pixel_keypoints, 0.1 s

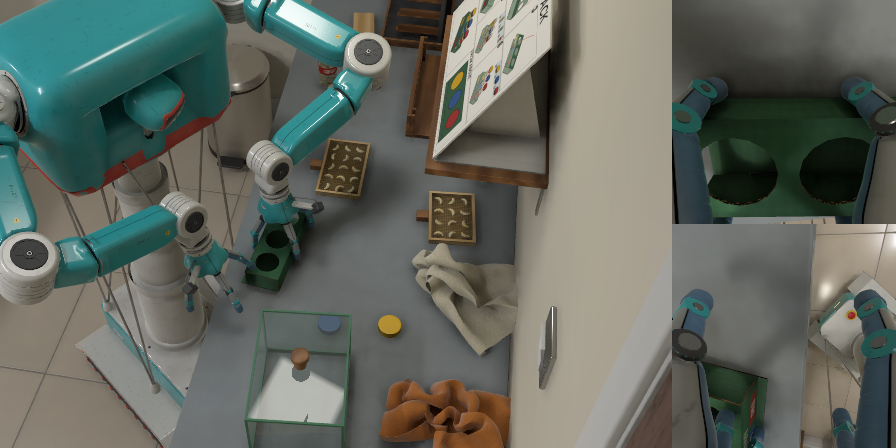R -229 123 1699, 22 66 72, -56 -52 65, 126, tips 0 -73 123, 72 0 123, 0 72 123, -74 0 123. L -111 23 1813, 8 66 74, 46 64 -62, 111, tips 0 62 123, 62 0 123, 0 -62 123, -62 0 123. Base. Camera 1419, 0 -64 -76

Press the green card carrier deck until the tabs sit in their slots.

R365537503402624504369565502t500500500i500500500m500500500r501500500 L440458502460545503435489501t500499500i500500500m500502501r499500500 B500500500
